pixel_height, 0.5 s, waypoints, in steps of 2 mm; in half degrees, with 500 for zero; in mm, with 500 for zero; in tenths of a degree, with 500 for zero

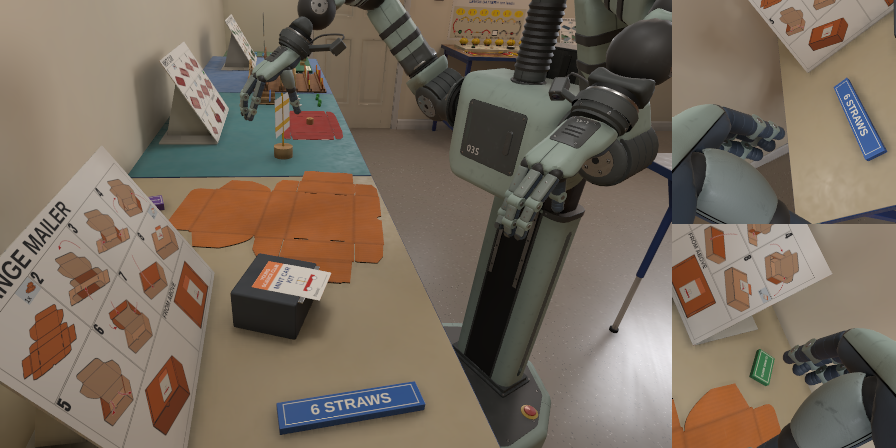R -108 234 824, 0 100 0, -85 0 -52, 81, tips 13 -10 103, 18 89 104, 3 90 105, -11 90 102. L 244 236 453, 0 100 0, 85 0 52, 81, tips 13 10 103, 18 -89 104, 3 -89 105, -11 -90 102. Base. Camera 1318, 2 50 87, 100 -4 0

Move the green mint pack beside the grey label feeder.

R272111542500500500500 L531213541500500500500 B537488587
